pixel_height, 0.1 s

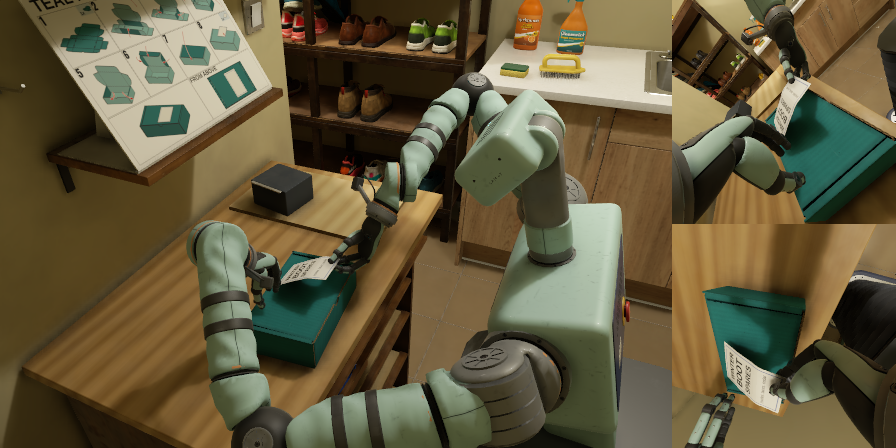R -30 641 810, -83 13 -55, 19 98 -7, 0, tips 13 34 105, 18 42 105, 4 43 105. L -152 651 733, 0 100 0, -34 0 -94, 34, tips 13 -16 104, 18 -63 105, 3 -63 105. Base. Camera 767, -2 56 83, 100 4 0

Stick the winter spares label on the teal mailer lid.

R333261125500499500501t502510497i499494498m500497498 L266294116500500500501t500500500i500500500m500500500 B500500500
